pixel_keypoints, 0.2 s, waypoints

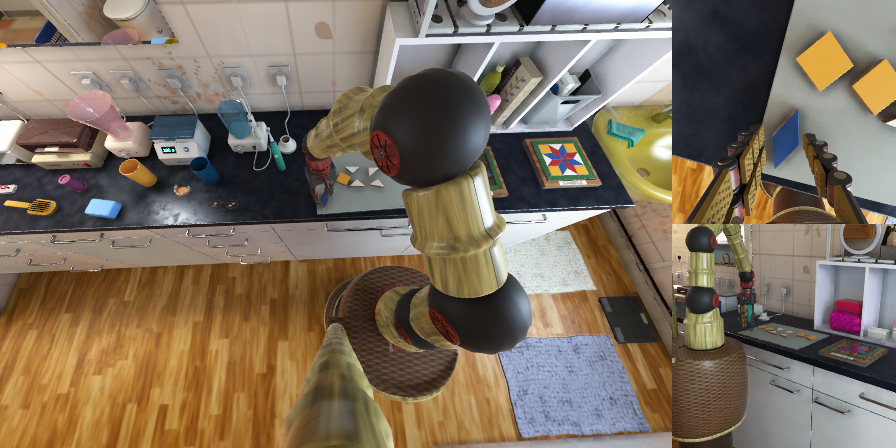R -49 -111 859, 0 36 93, 92 -36 14, 43. Camera 812, 0 -36 -93

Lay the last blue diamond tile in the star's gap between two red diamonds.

R485430500
